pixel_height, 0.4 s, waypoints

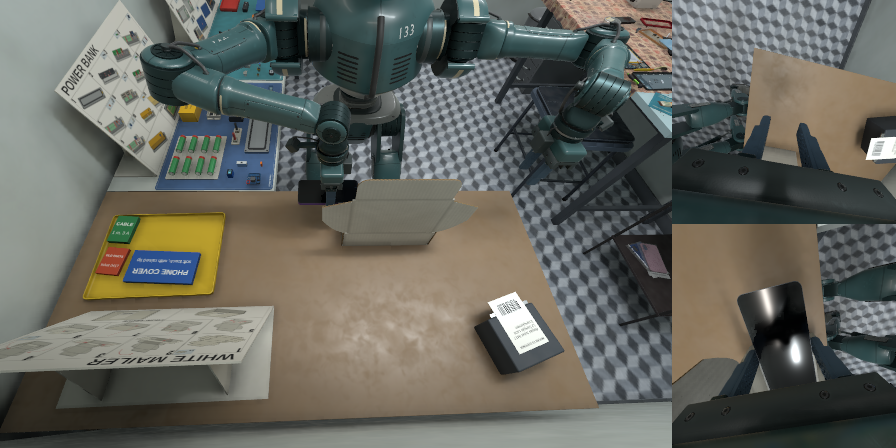R 8 593 455, -1 100 1, -4 -1 100, 72. L 479 525 468, -1 100 0, 3 0 -100, 38. Base. Camera 726, 3 86 51, 100 -4 0

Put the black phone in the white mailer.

R375195116500500499495 L529171201500500500500
